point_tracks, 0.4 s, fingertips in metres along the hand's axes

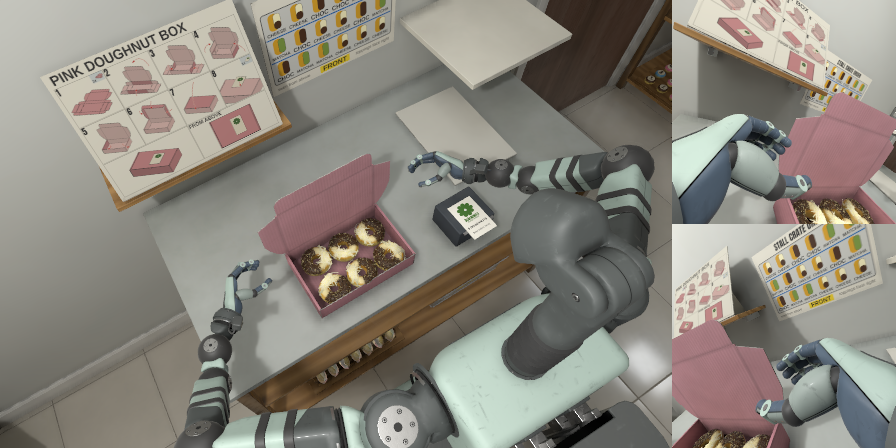R 207 -124 1202, -88 48 7, -42 -82 39, 40, tips 13 13 104, 17 66 105, 4 65 105, -11 67 102. L -174 114 1093, 77 -43 46, 60 73 -32, 39, tips 13 -13 105, 17 -65 105, 4 -66 105, -11 -67 102. Base. Camera 1987, -7 -50 -86
0: (458.4, 151.2, 1.193)
1: (422.1, 183.5, 1.190)
2: (410.7, 165.1, 1.213)
3 thumb: (0.013, 0.013, 0.104)
4 index: (0.017, 0.066, 0.105)
5 middle: (0.004, 0.065, 0.105)
6 ring: (-0.011, 0.067, 0.102)
10: (213.7, 298.4, 1.038)
11: (267.0, 282.1, 1.084)
12: (252.9, 262.4, 1.103)
13 thumb: (0.013, -0.013, 0.105)
14 index: (0.017, -0.065, 0.105)
15 middle: (0.004, -0.066, 0.105)
16 ring: (-0.011, -0.067, 0.102)
base: (0.000, 0.000, 0.000)

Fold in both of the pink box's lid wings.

0: (445.5, 145.9, 1.224)
1: (407.3, 169.3, 1.199)
2: (398.0, 151.9, 1.229)
4 index: (0.017, 0.065, 0.105)
6 ring: (-0.011, 0.066, 0.102)
10: (207.8, 278.4, 1.079)
11: (256.6, 253.4, 1.106)
12: (240.9, 237.7, 1.130)
16 ring: (-0.011, -0.066, 0.102)
